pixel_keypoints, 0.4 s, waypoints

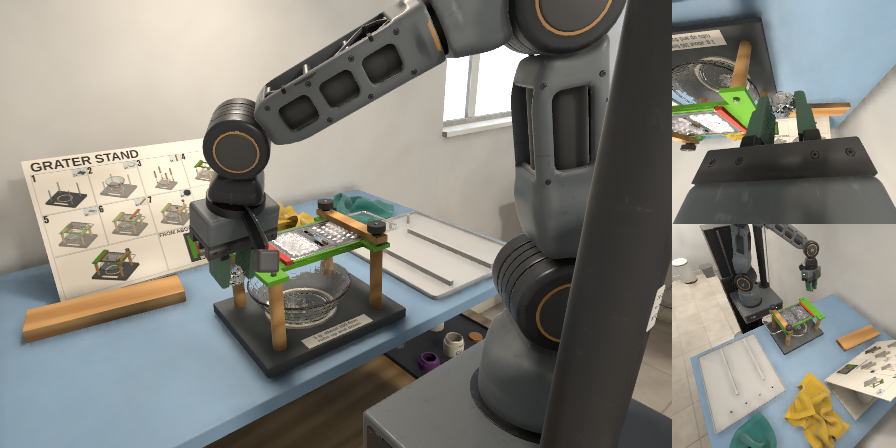R -138 59 583, -17 81 56, -76 25 -60, 27. Base. Camera 1305, -2 -93 -36

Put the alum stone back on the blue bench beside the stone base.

R396565522404657515377676518 B500500500
